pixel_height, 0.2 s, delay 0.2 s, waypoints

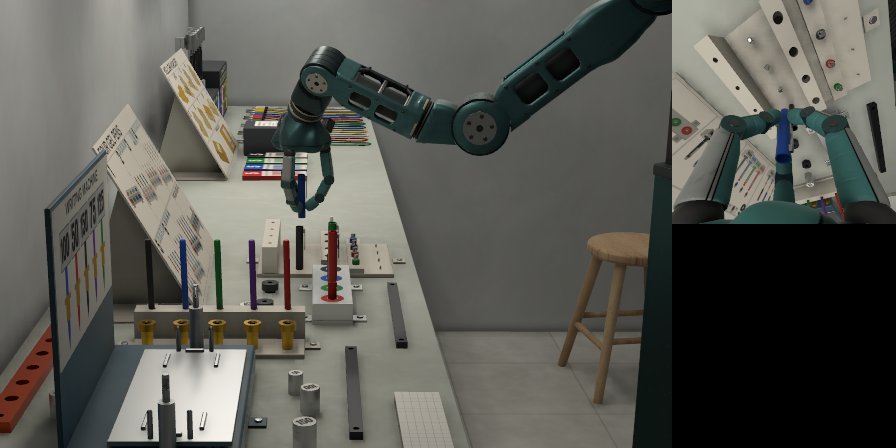R -55 448 1865, -1 100 0, 53 1 -85, 9, tips 0 -12 153, 12 7 152, -10 6 152. Base. Camera 564, 0 25 97, 100 -1 0

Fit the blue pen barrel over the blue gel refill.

R319188167499499500491t500505498i495497497m506496497 B500500500
